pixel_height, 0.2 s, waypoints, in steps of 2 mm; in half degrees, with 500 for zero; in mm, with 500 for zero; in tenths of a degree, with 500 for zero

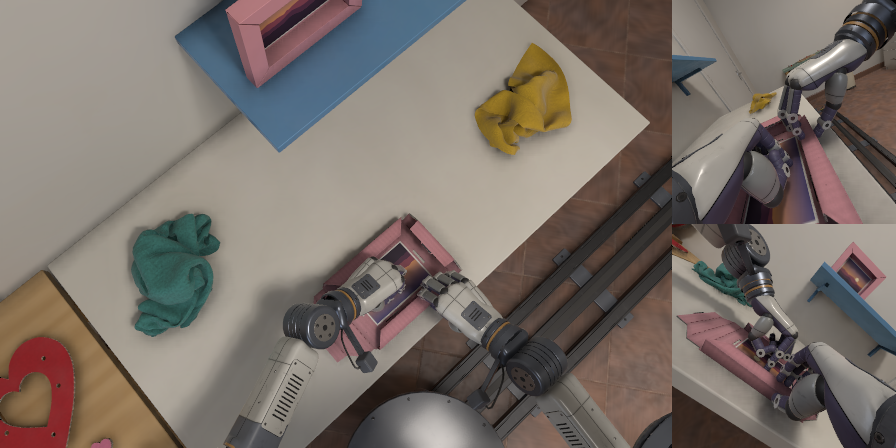R 172 1004 111, -33 88 33, -63 -47 62, 16, tips 14 30 124, 20 60 124, 4 61 124, -12 57 121, -27 61 109. L 117 1022 132, 42 91 8, -64 35 -68, 0, tips 21 -44 80, 17 -46 124, 6 -44 74, -10 -40 66, -23 -39 60. Base. Camera 1816, 0 97 24, 100 0 0

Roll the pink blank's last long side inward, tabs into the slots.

R425294402499500500485t501511497i500499500m500499500r500500500l500501500 L396289387498500501500t500500500i497487503m500500500r500500500l500500501 B500500500
